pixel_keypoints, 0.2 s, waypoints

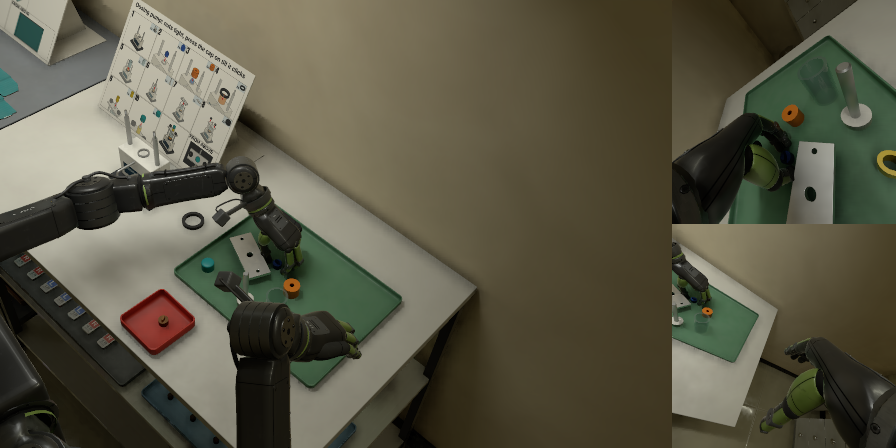R -42 204 1052, -11 67 74, 76 -42 50, 96, tips 15 -12 123, 21 106 124, 4 106 125, -13 107 122, -28 104 102. L -128 85 1532, -11 67 73, -87 -42 26, 27, tips 14 -26 124, 24 -68 125, 6 -68 125, -10 -41 66, -21 -40 60. Base. Camera 2017, 11 -67 -74

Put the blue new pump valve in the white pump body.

R479633500441733500500673500 L444500499434550498448561500t501495500i500505500m501504500r500500500l500500500 B500500500
